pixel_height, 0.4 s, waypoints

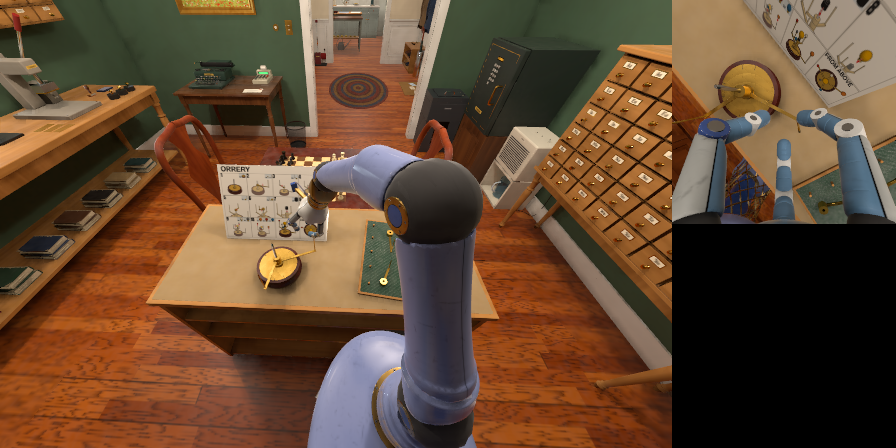R -100 547 490, -33 92 19, 91 26 33, 36, tips 0 -27 146, 22 13 146, -23 13 146. Base. Camera 739, 0 74 68, 100 0 0

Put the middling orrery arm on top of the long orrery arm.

R347219170528494514499t500500500i500500500m499500500 B500500500
